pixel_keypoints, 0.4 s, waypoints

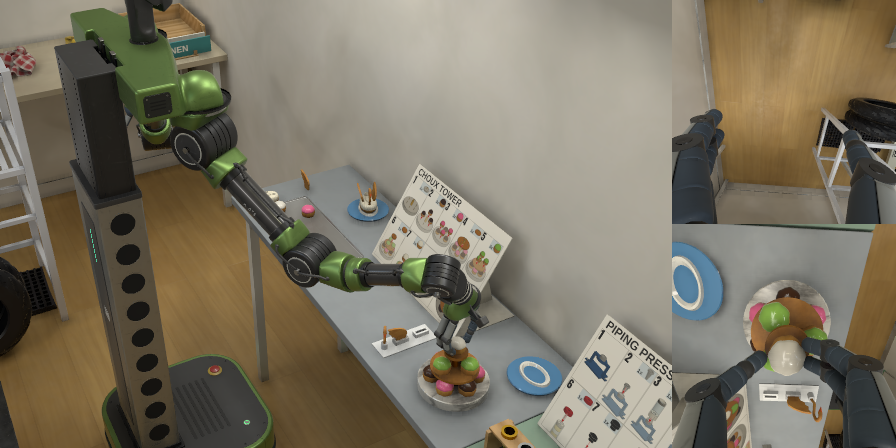R 282 272 1949, 1 83 55, -81 33 -48, 38, tips 0 -27 145, 12 27 146, -12 28 146. L -686 -315 2993, 1 83 55, -88 27 -40, 126, tips 0 75 145, 12 -74 147, -12 -74 147. Base. Camera 1444, -1 -83 -55

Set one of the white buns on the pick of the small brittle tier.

R624613500631665501609683498t500492500i500507500m500506500 L302320500286373500326359500 B500500500
